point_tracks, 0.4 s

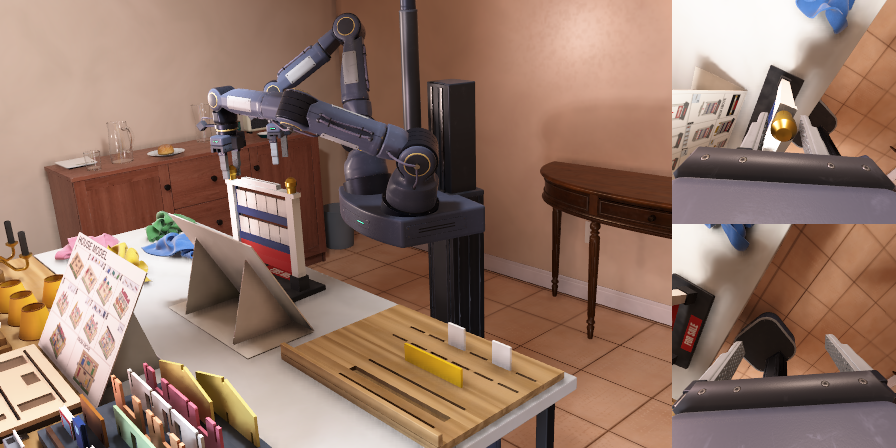R -189 -228 2294, 7 95 29, 19 -30 94, 110. L -312 -152 2019, 7 95 29, 49 -29 82, 42. Base. Camera 737, -7 -95 -29
0: (276.3, 120.9, 2.259)
1: (274.4, 160.1, 2.233)
2: (284.5, 152.2, 2.354)
10: (226.3, 132.7, 1.984)
11: (237.2, 170.1, 2.045)
12: (224.4, 174.8, 1.993)
base: (0.000, 0.000, 0.000)

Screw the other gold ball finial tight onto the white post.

0: (276.3, 120.9, 2.258)
1: (274.3, 160.1, 2.233)
2: (284.5, 152.2, 2.354)
10: (226.4, 132.7, 1.983)
11: (228.9, 170.5, 2.047)
12: (232.8, 174.4, 1.990)
